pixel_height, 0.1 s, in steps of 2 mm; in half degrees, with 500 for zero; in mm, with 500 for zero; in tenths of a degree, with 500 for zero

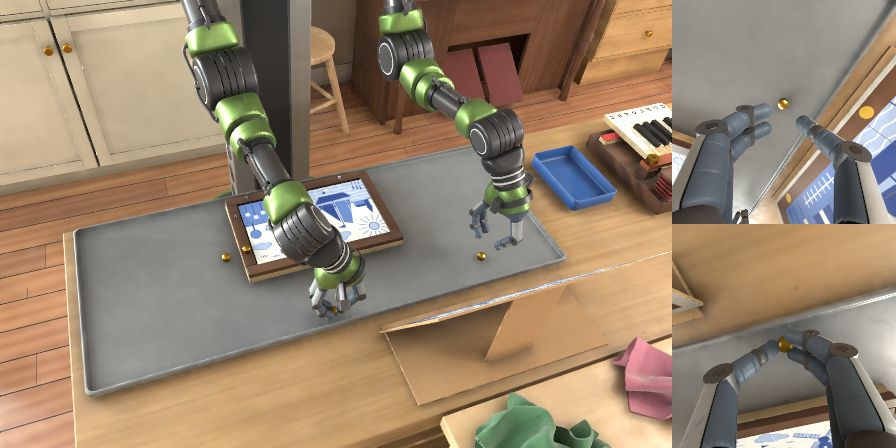R 35 912 625, -5 100 0, -98 -5 -18, 6, tips 0 -13 144, 12 9 146, -12 10 146. L 353 866 778, -3 100 4, 64 5 -77, 26, tips 0 22 146, 12 -21 147, -12 -21 146. Base. Camera 1704, 3 73 68, 100 -4 0

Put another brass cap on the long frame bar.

R331295410500500500494t500508497i500493498m500493498 L490235419500500500499t500500500i500500500m500500500 B500500500
